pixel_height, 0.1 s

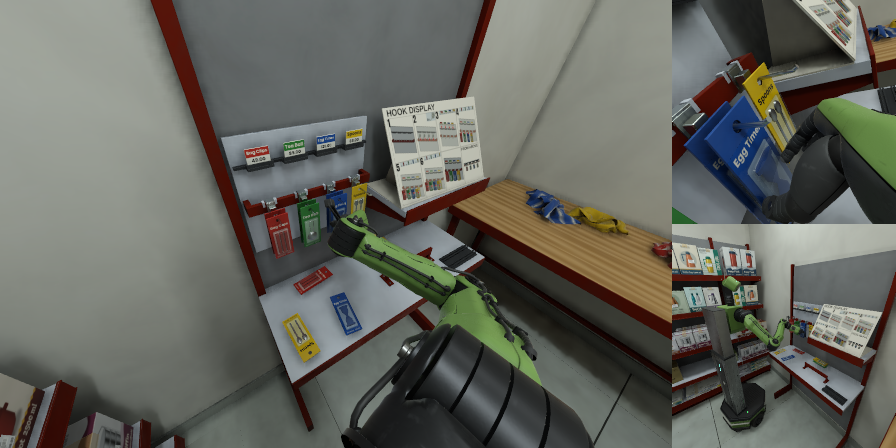R 17 426 563, -46 57 68, 84 3 54, 26, tips 15 17 124, 15 73 125, 7 44 67, -10 41 60. Base. Head -44 38. Camera 732, 0 62 79, 100 0 0

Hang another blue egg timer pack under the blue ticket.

R340220305500500500485t500505499i500495500m500500500r500500500 B500500500 E500500
